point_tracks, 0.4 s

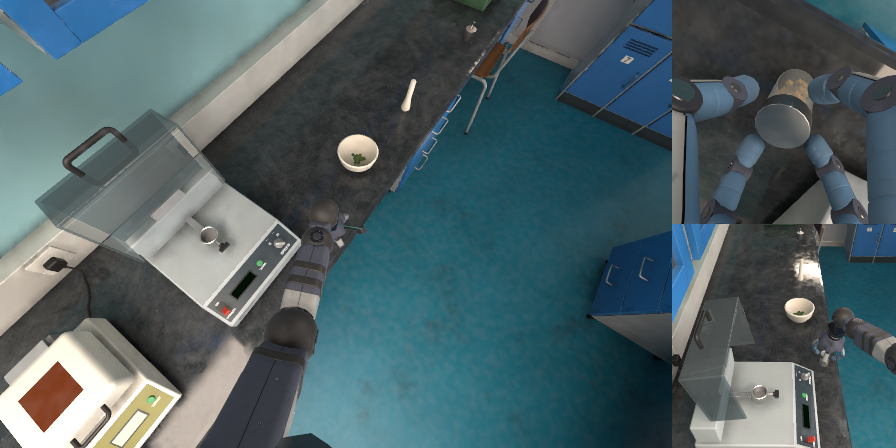R -18 19 851, 4 17 99, -83 56 -6, 52, tips 0 -35 146, 34 0 146, 0 34 146, -34 0 146. Base. Camera 1661, 0 -36 -93
0: (327.0, 222.7, 0.733)
1: (338.8, 222.7, 0.853)
2: (320.1, 235.4, 0.849)
3: (0.000, -0.035, 0.146)
4: (0.034, 0.000, 0.146)
5: (0.000, 0.034, 0.146)
6: (-0.034, 0.000, 0.146)
base: (0.000, 0.000, 0.000)

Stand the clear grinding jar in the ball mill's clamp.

0: (327.1, 222.8, 0.735)
1: (339.0, 222.6, 0.856)
2: (320.1, 235.4, 0.851)
3: (0.000, -0.036, 0.146)
4: (0.034, 0.000, 0.147)
5: (0.000, 0.035, 0.147)
6: (-0.035, 0.000, 0.147)
